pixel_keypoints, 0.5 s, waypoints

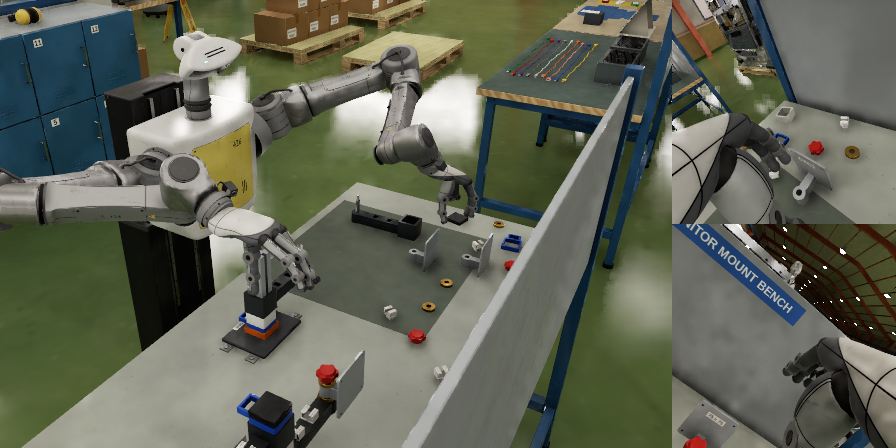R -88 95 1030, 34 92 20, 78 -16 -61, 104, tips 9 -10 133, 25 112 135, 6 113 135, -11 113 131. L 305 -23 1591, 9 94 32, -85 24 -47, 61, tips 12 -12 134, 25 -90 136, 7 -90 136, -11 -43 72. Base. Camera 940, 1 -87 -50

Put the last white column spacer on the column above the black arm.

R418484500t500500500i500500500m500500500r500500500 L667415551670489540681469555t500500500i500501500m500500500r500501499 B500500500
